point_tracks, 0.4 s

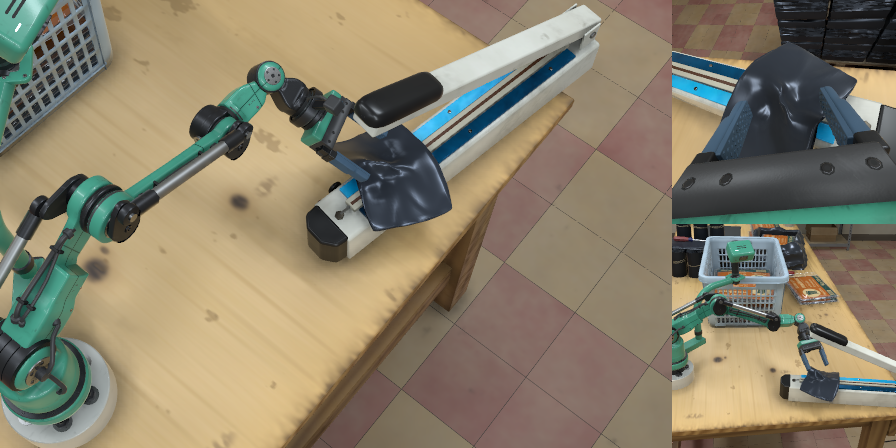R 45 -100 1287, 77 51 39, -36 84 -40, 63. Camera 1244, -1 -43 -91
0: (300.1, 102.7, 1.240)
1: (377.9, 127.3, 1.303)
2: (357.2, 175.8, 1.270)

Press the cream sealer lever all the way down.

0: (258.2, 58.9, 1.178)
1: (334.3, 102.9, 1.230)
2: (329.5, 115.1, 1.222)
